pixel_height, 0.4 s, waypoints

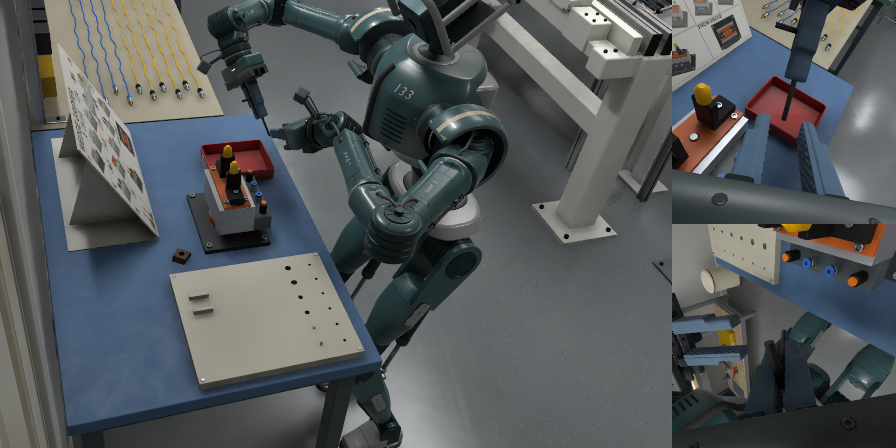R -44 934 1446, 46 71 -53, -50 71 50, 5. L 7 933 1383, -57 51 65, 73 -4 68, 25. Base. Camera 1155, 9 65 76, 99 -13 0

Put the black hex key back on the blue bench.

R259111220500500500495 L269127201501502506500 B500500500
